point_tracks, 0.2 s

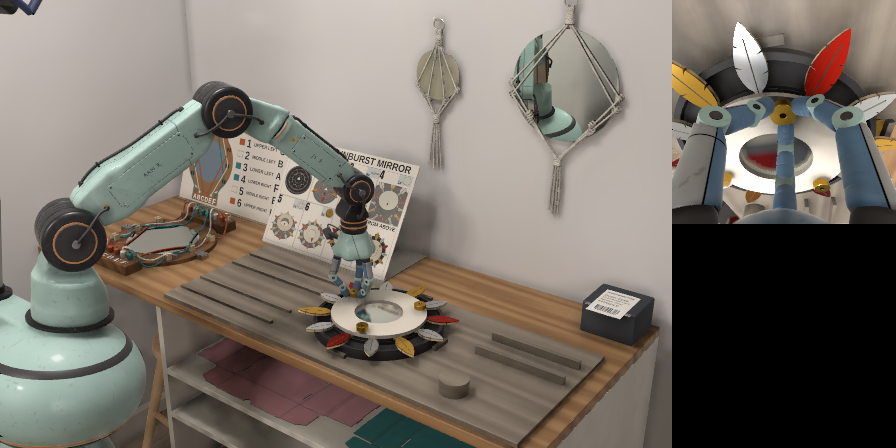R 43 151 1953, 2 93 38, 98 -10 18, 20, tips 0 -19 146, 16 8 146, -14 10 146. Base. Camera 950, -2 -92 -38
0: (353.1, 240.8, 1.908)
1: (345.2, 290.0, 1.949)
2: (362.1, 288.1, 1.957)
3: (0.000, -0.019, 0.146)
4: (0.016, 0.008, 0.146)
5: (-0.014, 0.010, 0.146)
base: (0.000, 0.000, 0.000)

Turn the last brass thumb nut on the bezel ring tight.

0: (352.9, 240.8, 1.908)
1: (348.2, 289.6, 1.950)
2: (358.7, 288.4, 1.955)
3: (0.000, -0.005, 0.140)
4: (-0.002, 0.000, 0.137)
5: (-0.002, -0.007, 0.136)
